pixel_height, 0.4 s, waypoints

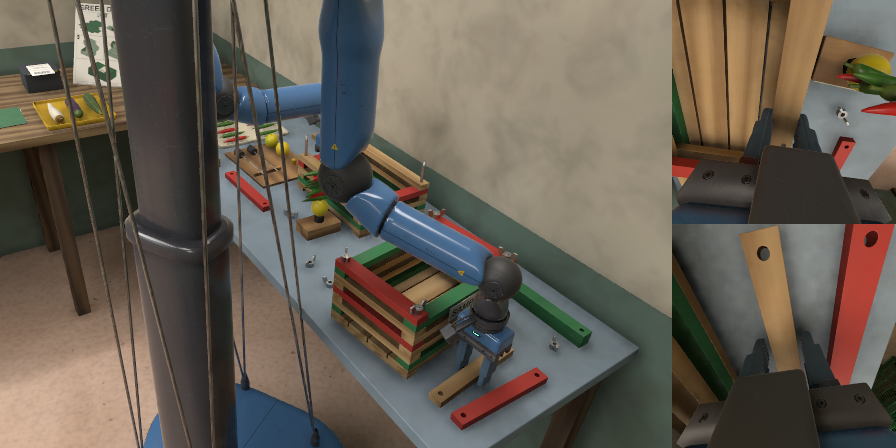R 317 827 783, 0 100 1, 64 0 -76, 42. L 42 739 1357, 0 100 0, -83 0 -56, 29. Base. Camera 843, 4 55 84, 100 -7 0

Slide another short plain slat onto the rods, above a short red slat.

R473369015500500500458 L332176103500500500513 B500500500
